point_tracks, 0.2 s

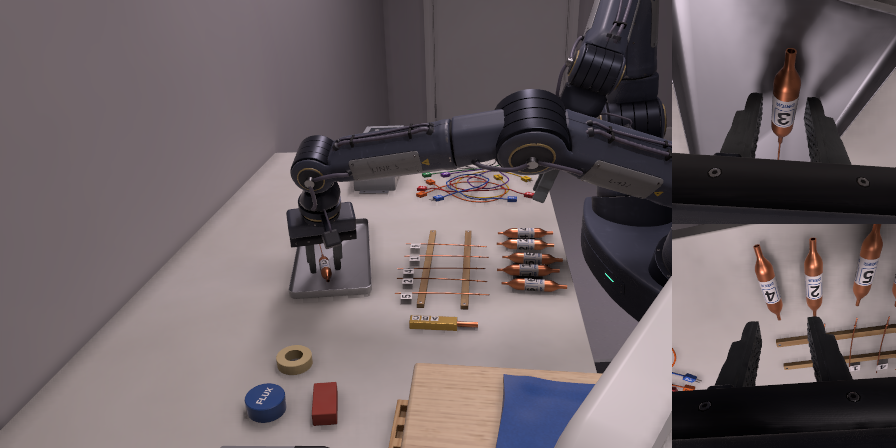R 367 -60 1087, -24 84 48, -30 41 -86, 36. L -20 70 1077, 5 72 69, -99 13 -7, 33. Camera 517, -9 -91 -40
0: (568.0, 127.9, 1.029)
1: (539.7, 183.8, 1.111)
2: (539.5, 195.1, 1.063)
10: (319.6, 212.9, 0.995)
11: (309.3, 264.6, 1.075)
12: (338.6, 260.6, 1.079)

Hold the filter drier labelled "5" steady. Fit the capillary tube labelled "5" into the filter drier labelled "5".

0: (570.0, 132.5, 1.020)
1: (541.3, 188.6, 1.102)
2: (541.2, 200.1, 1.054)
10: (320.9, 205.6, 0.988)
11: (310.4, 258.1, 1.069)
12: (339.8, 254.1, 1.073)
